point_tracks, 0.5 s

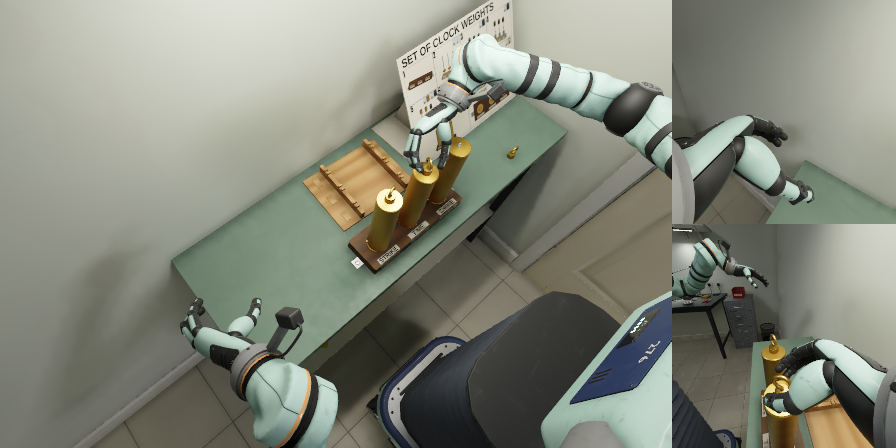R 181 -113 747, 11 94 33, -99 14 -7, 29, tips 13 19 105, 20 61 105, 5 60 105. L -153 116 548, -8 -39 92, 100 -7 6, 66, tips 13 0 105, 20 -79 106, 5 -79 105. Base. Camera 866, 2 -46 -89
0: (427.6, 98.8, 0.707)
1: (441.6, 162.5, 0.749)
2: (417.1, 165.7, 0.745)
3: (0.013, 0.019, 0.105)
4: (0.020, 0.061, 0.105)
5: (0.005, 0.060, 0.105)
10: (207.9, 367.7, 0.438)
11: (257.3, 303.1, 0.551)
12: (195.1, 307.9, 0.546)
13: (0.013, 0.000, 0.105)
14: (0.020, -0.079, 0.106)
15: (0.005, -0.079, 0.105)
base: (0.000, 0.000, 0.000)

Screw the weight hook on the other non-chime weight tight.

0: (419.7, 100.9, 0.738)
1: (436.1, 162.8, 0.747)
2: (422.1, 165.1, 0.743)
3: (0.013, 0.029, 0.105)
4: (0.020, 0.049, 0.105)
5: (0.005, 0.049, 0.106)
10: (207.7, 367.8, 0.438)
11: (257.1, 303.1, 0.551)
12: (195.1, 308.0, 0.546)
13: (0.012, 0.000, 0.105)
